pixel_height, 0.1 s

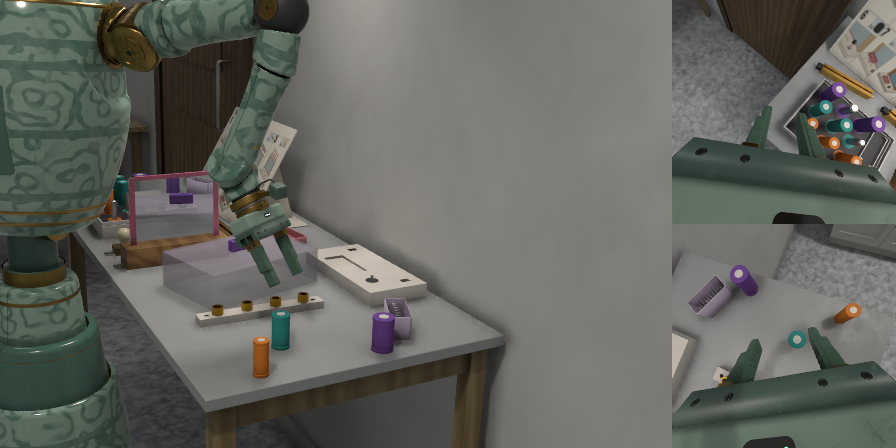R -75 500 1363, 47 84 -27, -48 -1 -87, 66. L -714 430 2194, 35 78 52, 84 -1 -54, 34. Base. Camera 634, 1 28 96, 100 -3 0

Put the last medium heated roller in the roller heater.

R283276130500503500500 L069137203 B500500500
